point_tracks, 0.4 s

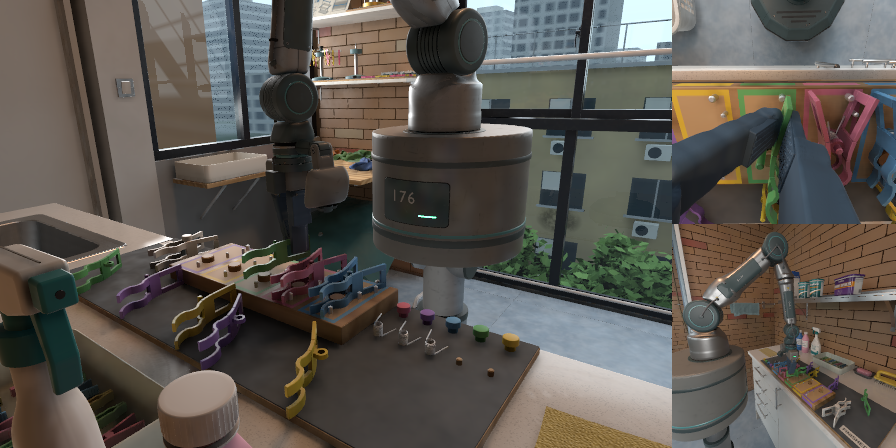R -66 37 797, 4 96 27, 57 20 -79, 4. Base. Camera 347, -3 -96 -28
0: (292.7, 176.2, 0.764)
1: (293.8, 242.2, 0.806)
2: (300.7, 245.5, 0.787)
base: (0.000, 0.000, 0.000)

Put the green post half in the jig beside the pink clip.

0: (293.5, 176.4, 0.763)
1: (295.1, 242.9, 0.804)
2: (300.9, 245.6, 0.788)
